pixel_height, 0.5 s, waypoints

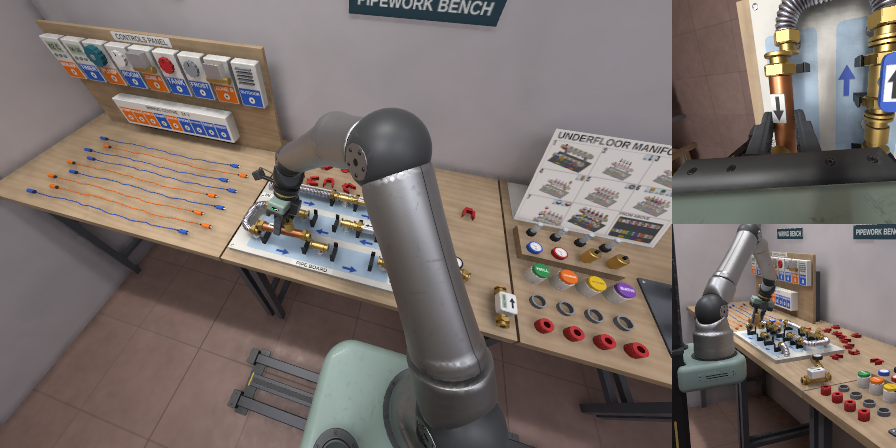R -166 612 434, -26 94 -24, 27 31 91, 25. Base. Camera 708, 0 81 59, 100 0 0

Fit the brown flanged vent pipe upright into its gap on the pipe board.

R279228087500500500475 B500499500
